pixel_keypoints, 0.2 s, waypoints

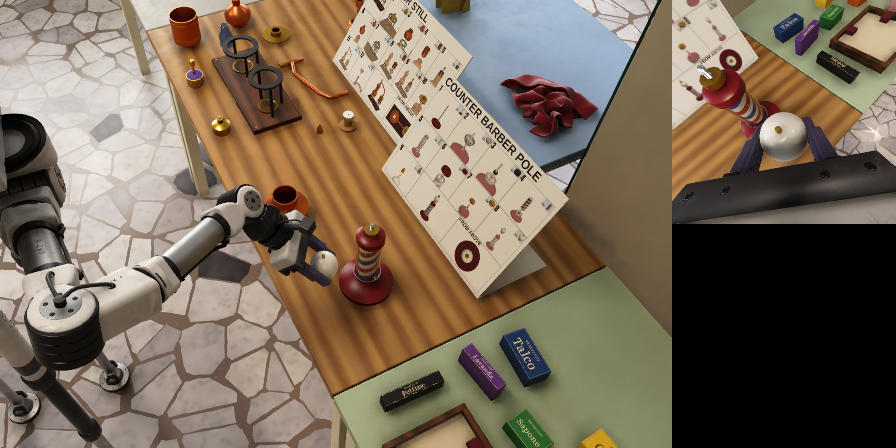R -20 84 1211, 66 52 54, -13 79 -60, 52. Base. Camera 1180, 2 -60 -80

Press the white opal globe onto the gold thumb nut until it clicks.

R445474483491503482487542486 B500500500
